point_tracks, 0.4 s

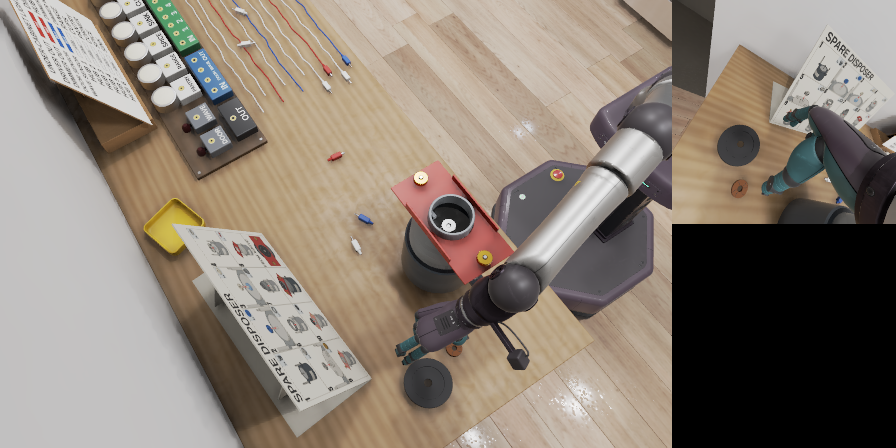R 183 230 1046, 5 41 91, -95 29 -8, 96, tips 15 -12 123, 24 106 124, 6 106 125, -10 40 66, -21 39 60. Base. Camera 1207, -5 -41 -91
0: (441.0, 331.2, 0.936)
1: (461.9, 336.4, 1.050)
2: (403.7, 355.6, 1.041)
3: (0.015, -0.012, 0.123)
4: (0.024, 0.106, 0.124)
5: (0.006, 0.106, 0.125)
6: (-0.010, 0.040, 0.066)
7: (-0.021, 0.039, 0.060)
base: (0.000, 0.000, 0.000)

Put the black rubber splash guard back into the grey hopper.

0: (436.7, 366.9, 1.005)
1: (456.4, 366.9, 1.120)
2: (402.9, 388.0, 1.108)
7: (-0.022, 0.039, 0.060)
